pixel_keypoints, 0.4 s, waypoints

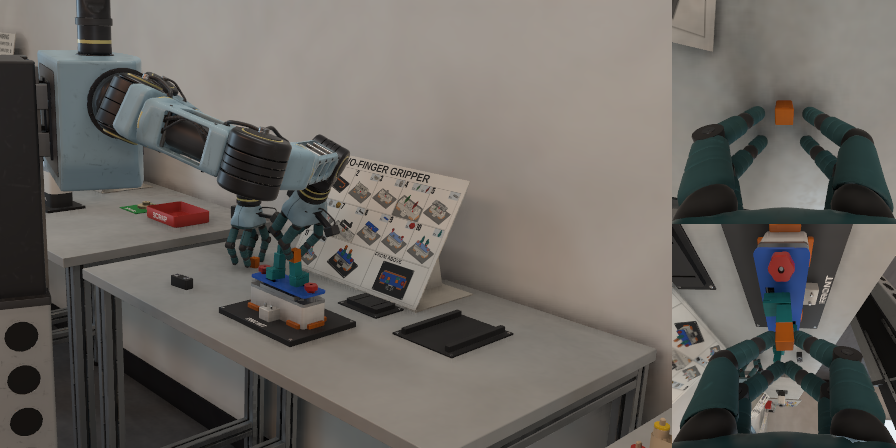R -88 43 1619, -32 73 61, -75 20 -63, 12, tips 18 -14 130, 19 15 130, -19 6 128, -19 -5 128. L -213 82 2014, -4 97 25, -50 19 -84, 38, tips 18 27 131, 19 -28 131, -19 -27 131, -19 27 131. Base. Camera 1422, 4 -97 -25

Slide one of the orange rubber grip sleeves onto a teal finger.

R472464500458531498451534503t500511496i500482492m500491496r500509495 L413478499404554498420545501i500500500m500500500r500500500 B500500500
